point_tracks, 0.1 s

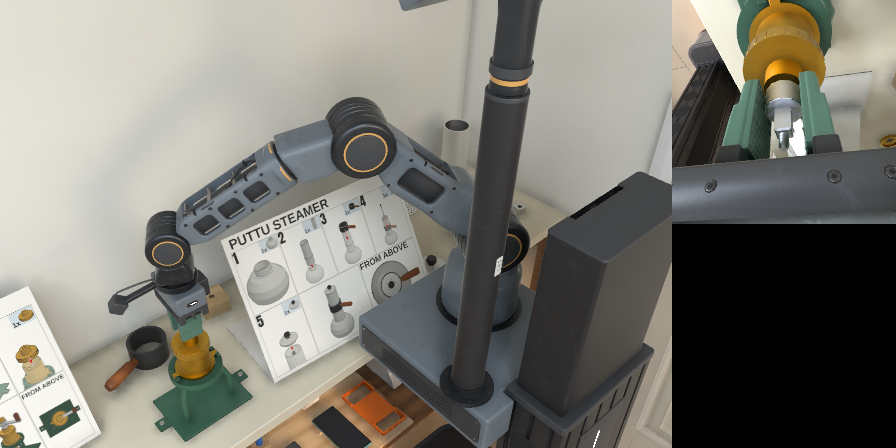R -259 176 1174, 2 80 60, -61 -46 64, 25. Base. Camera 1040, -2 -80 -60
0: (174.3, 271.8, 1.103)
1: (191.6, 331.7, 1.160)
2: (179.5, 317.4, 1.189)
base: (0.000, 0.000, 0.000)

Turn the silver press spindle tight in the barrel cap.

0: (173.7, 271.8, 1.103)
1: (186.9, 328.2, 1.167)
2: (183.9, 320.9, 1.182)
